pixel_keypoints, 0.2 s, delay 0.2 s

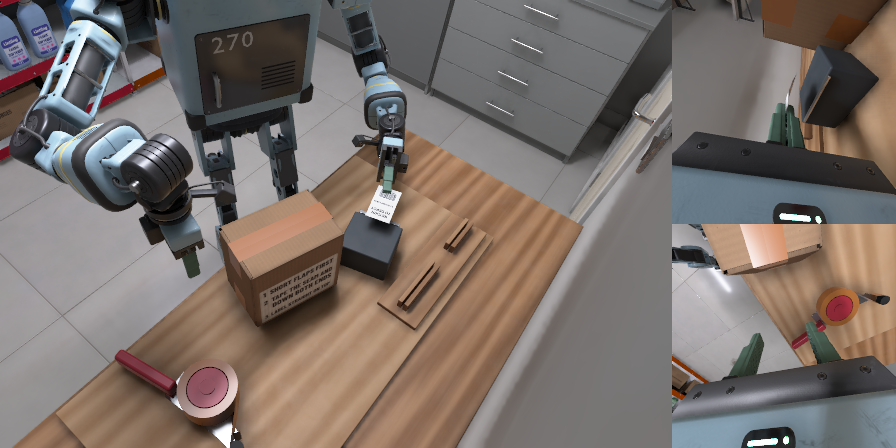R -256 53 800, -8 62 78, 56 68 -48, 60. L 118 -79 1100, -13 78 -62, -7 61 79, 0. Base. Camera 938, 8 -62 -78

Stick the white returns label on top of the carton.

R341474505345520502362565507 L555378473551436474553424468 B500500500
